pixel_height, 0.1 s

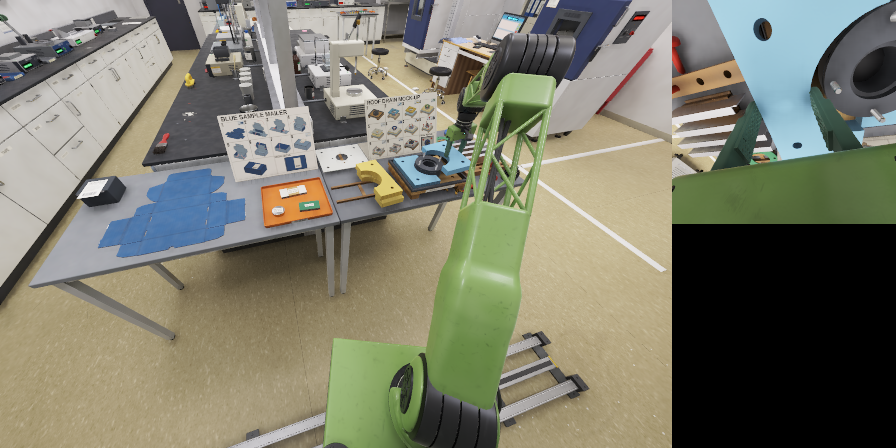R 559 582 958, 9 100 2, -96 9 -27, 62. Base. Head 5 49. Camera 704, 0 75 66, 100 0 0

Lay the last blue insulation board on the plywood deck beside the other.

R452154118500500500490 B500500500
